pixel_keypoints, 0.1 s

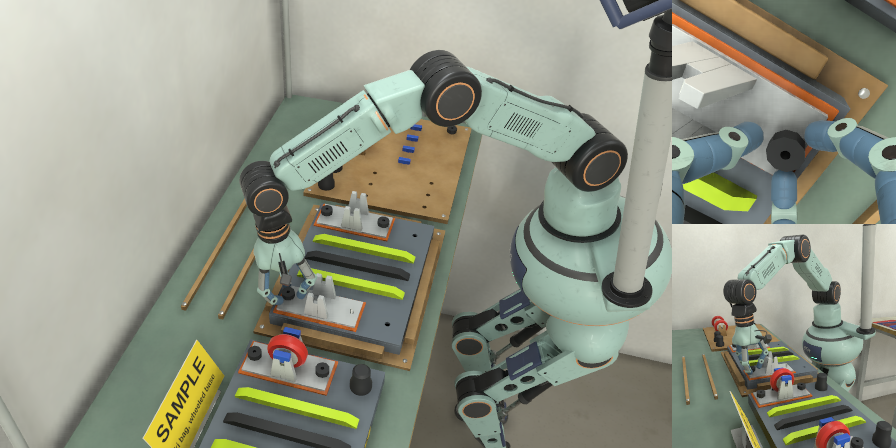R -92 129 1359, 12 75 65, -95 -10 30, 32, tips 0 -24 147, 21 12 147, -21 12 147. Base. Camera 1074, 1 -73 -68

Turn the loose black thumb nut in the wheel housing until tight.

R441530499463593507440602493t500500500i500500500m500499500 B500500500
